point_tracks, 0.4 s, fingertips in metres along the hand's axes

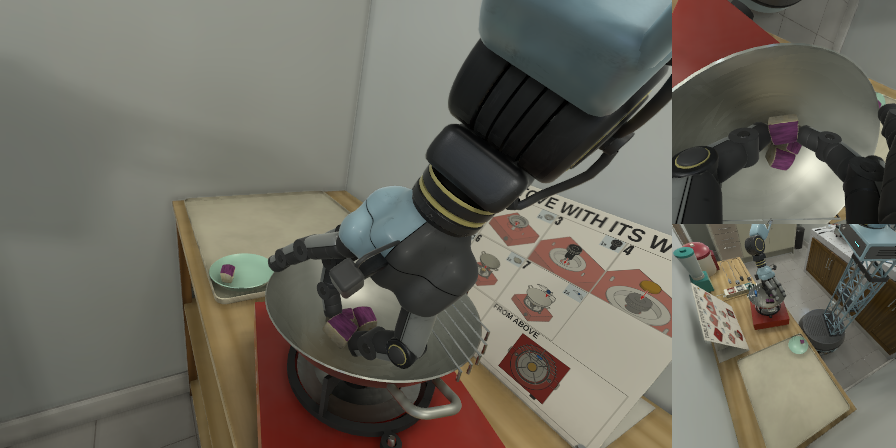R 14 107 381, -40 67 63, -58 -71 40, 24, tips 0 -25 176, 30 101 174, 0 22 178, -30 101 173. Base. Camera 415, 12 -91 -41
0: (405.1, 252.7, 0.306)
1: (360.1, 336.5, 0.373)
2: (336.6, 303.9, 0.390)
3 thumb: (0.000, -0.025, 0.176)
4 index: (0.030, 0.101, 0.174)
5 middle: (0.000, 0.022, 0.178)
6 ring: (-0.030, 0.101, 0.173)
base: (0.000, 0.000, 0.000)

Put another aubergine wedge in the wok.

0: (404.4, 252.8, 0.306)
1: (359.1, 335.6, 0.373)
2: (337.0, 305.0, 0.390)
4 index: (0.030, 0.100, 0.174)
